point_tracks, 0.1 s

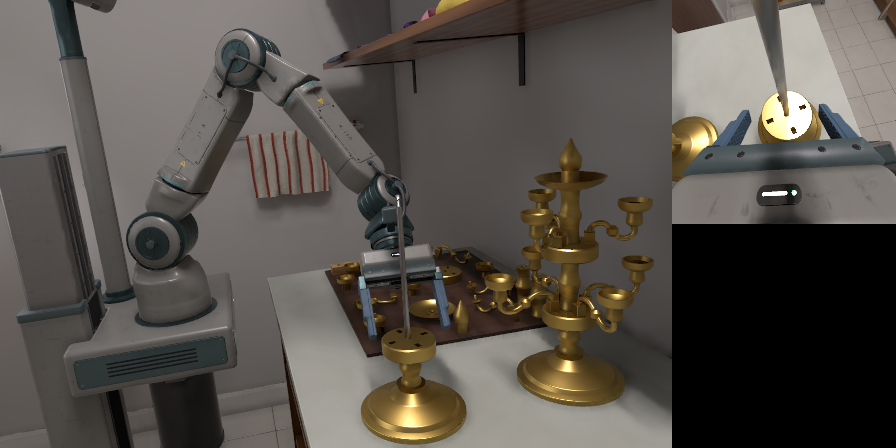R 108 151 792, 13 86 -49, -99 12 -4, 98. Base. Camera 479, -10 -97 -23
0: (393.2, 252.7, 0.851)
1: (446.8, 319.4, 0.795)
2: (368.3, 329.6, 0.790)
base: (0.000, 0.000, 0.000)

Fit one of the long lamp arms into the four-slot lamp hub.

0: (396.6, 229.4, 0.879)
1: (450.0, 292.2, 0.830)
2: (375.7, 302.8, 0.817)
